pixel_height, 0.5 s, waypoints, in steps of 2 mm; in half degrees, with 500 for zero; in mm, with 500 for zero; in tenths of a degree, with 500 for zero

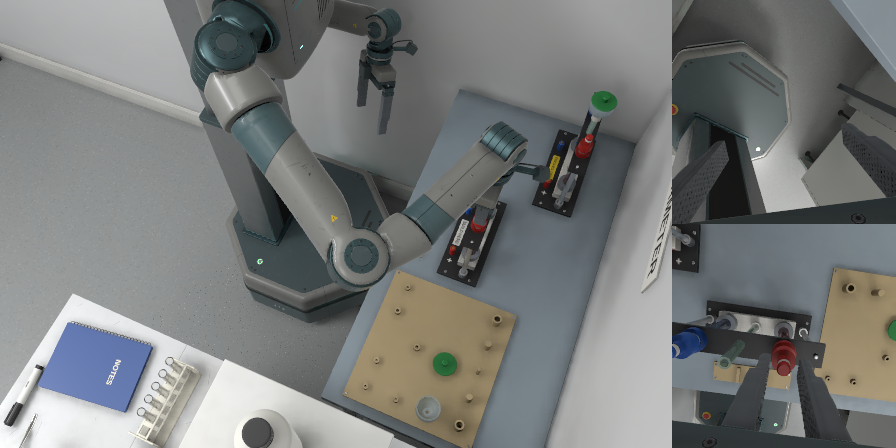R 239 1282 659, 0 100 0, -41 0 -91, 31. L 5 1472 1060, -13 92 -36, 38 -29 -88, 128. Base. Camera 2309, -5 89 45, 100 6 0

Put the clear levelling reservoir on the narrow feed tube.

R483208526500500500500 L370114419 B500500500
